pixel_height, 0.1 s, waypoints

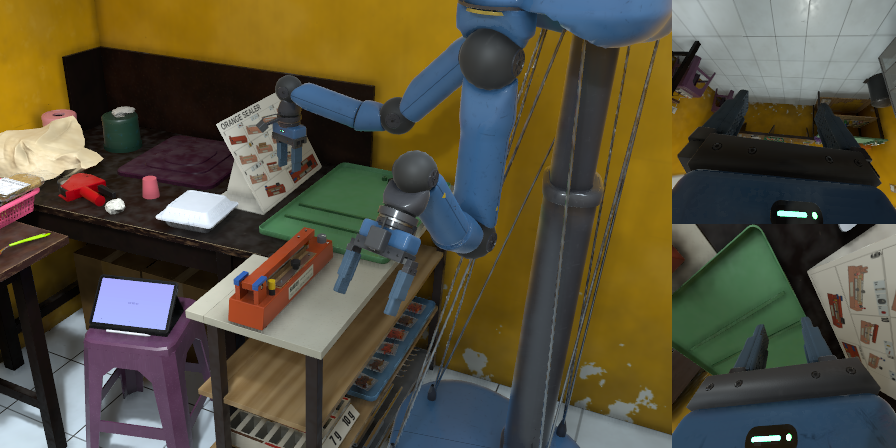R -121 764 1903, 0 100 0, -71 0 71, 48. L 62 634 995, -35 83 -44, 78 0 -62, 94. Base. Camera 932, 1 45 89, 100 -2 0

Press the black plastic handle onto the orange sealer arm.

R304160156501504500500 L365296298500501499500 B500500500
